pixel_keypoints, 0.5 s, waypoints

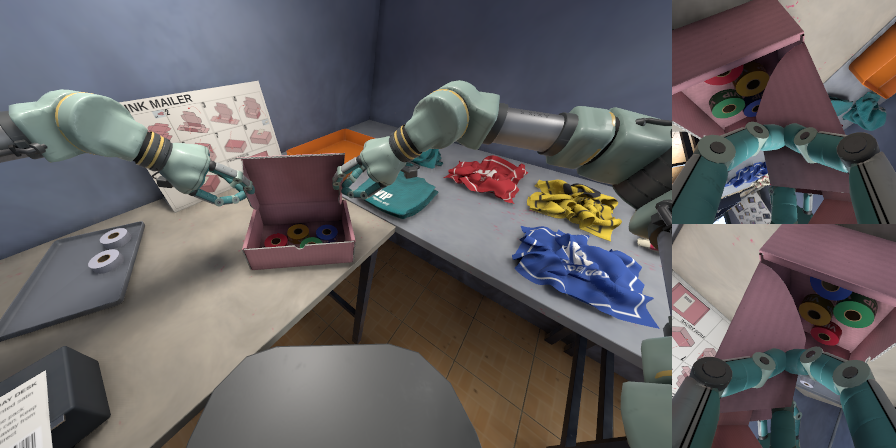R 22 -85 511, -62 34 71, -30 73 -62, 4, tips 0 -6 144, 5 5 145, -16 8 150. L -208 -72 497, 57 28 77, -43 -69 57, 4, tips 0 7 145, 5 -4 145, -15 -8 149. Base. Camera 1291, 0 -74 -67

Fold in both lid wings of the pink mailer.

R551457511510474509508483523t500506498i492493494m519491490 L350470511408482512410491524t500494497i492505495m519510490 B500500500
